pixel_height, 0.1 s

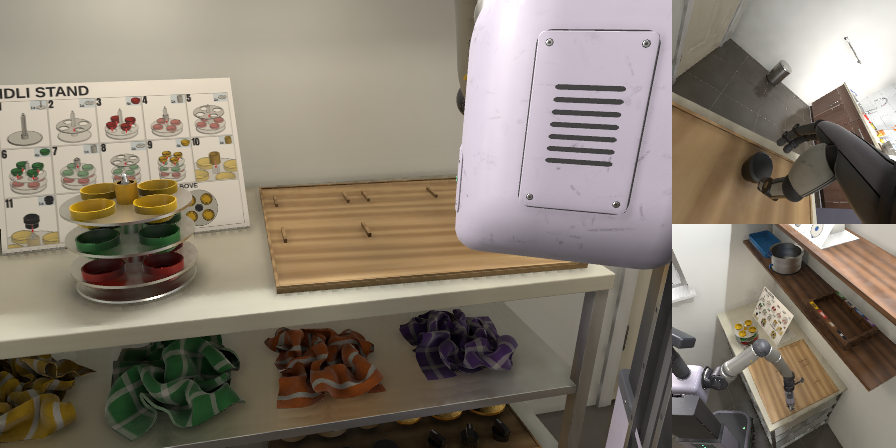R 338 313 953, 0 100 0, 98 0 -22, 45, tips 12 10 104, 20 68 105, 5 69 105, -8 34 55. Base. Camera 384, 0 35 94, 100 0 0

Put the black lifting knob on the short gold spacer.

R522197072500500500501t500500500i500501500m500499500r500500500 B500500500
